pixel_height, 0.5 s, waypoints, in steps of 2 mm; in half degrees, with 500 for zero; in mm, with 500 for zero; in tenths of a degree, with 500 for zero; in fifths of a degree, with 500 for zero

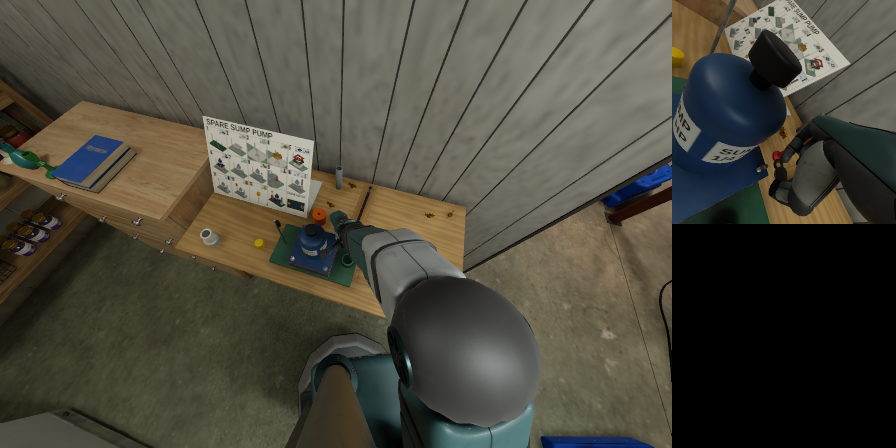R 12 682 330, 5 100 5, -29 -4 96, 3, tips 17 33 107, 18 57 108, 7 45 63. Base. Head 83 62. Camera 1635, 0 88 47, 100 0 0

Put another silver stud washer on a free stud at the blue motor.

R337233472500499500497t500505497i501494497m500500500 B500500500
